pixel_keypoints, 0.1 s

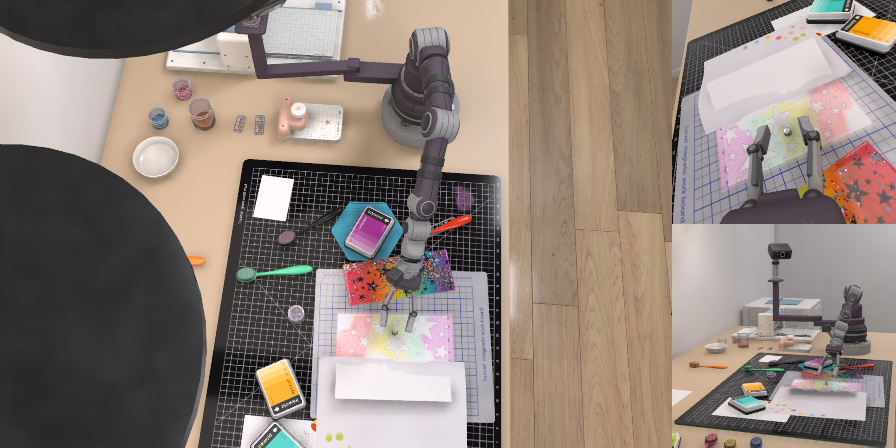R 117 186 1408, -17 94 30, -97 -21 10, 37. Camera 1419, -2 -40 -92

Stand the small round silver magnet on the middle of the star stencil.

R575537483580631483544619484
